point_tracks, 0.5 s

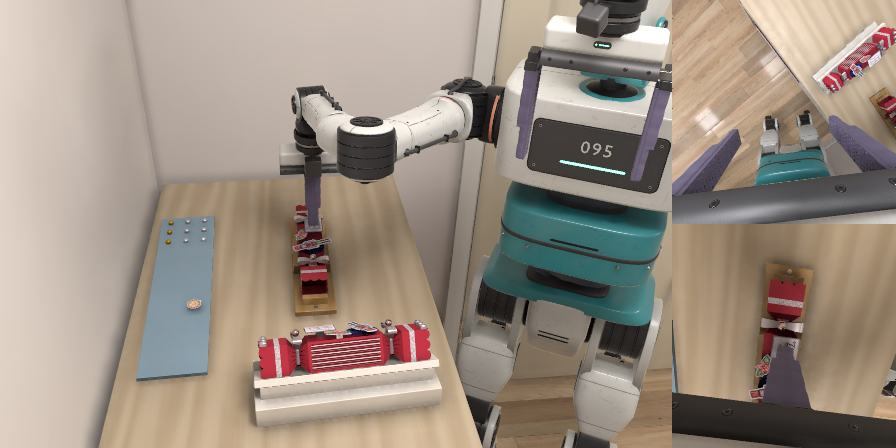R -48 -12 1403, -1 83 55, 100 -4 8, 0. L 305 -84 842, 0 83 55, -91 -23 35, 128. Base. Camera 856, 0 -83 -55
0: (311.3, 166.6, 1.336)
1: (307.3, 217.3, 1.402)
2: (316.8, 216.9, 1.403)
10: (598.0, 64.6, 0.776)
11: (518.5, 145.5, 0.868)
12: (640.4, 168.4, 0.816)
base: (0.000, 0.000, 0.000)

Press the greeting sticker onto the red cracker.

0: (310.9, 169.8, 1.341)
1: (306.9, 220.2, 1.406)
2: (316.5, 219.8, 1.408)
